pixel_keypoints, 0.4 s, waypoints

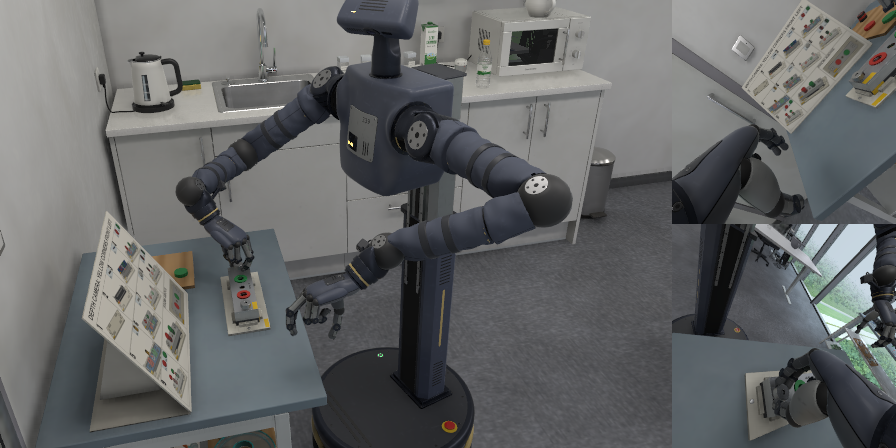R -256 102 1576, 2 88 48, 91 18 -36, 18, tips 14 33 125, 24 65 126, 7 67 125, -10 40 66, -22 39 60. L -46 216 1234, -23 95 23, 95 17 24, 66, tips 15 -6 125, 24 -87 125, 7 -87 125, -10 -40 66, -21 -39 59. Base. Camera 897, -2 -88 -48

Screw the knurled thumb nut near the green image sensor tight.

R398496500399554499404559500t503515495i498491498m499492498r500500495l501501495 L490575500498661501455652499t500500500i500501500m500500500r500500500l500500500 B500500500
